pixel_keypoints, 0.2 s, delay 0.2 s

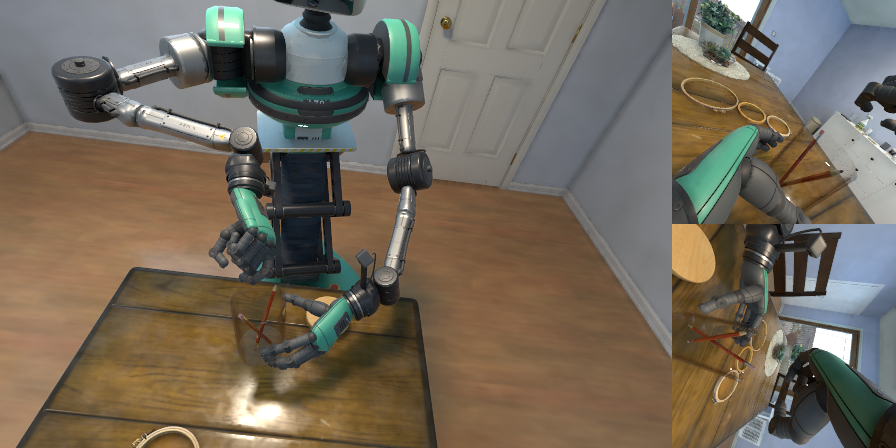R -172 83 573, -54 83 -16, 81 46 -35, 17, tips 17 24 107, 17 69 108, 7 44 74, -10 40 66, -22 39 59. L -108 189 668, -96 5 26, 16 -65 74, 96, tips 15 17 121, 21 -105 124, 3 -106 125, -13 -105 121, -27 -102 103. Camera 688, 11 -74 -67

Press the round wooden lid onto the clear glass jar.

R387459496346556479371569494t500500500i500500500m500500500r500500500l500500500 L527632486474606507461686509t500507496i500490495m501490495r500488494l500489493
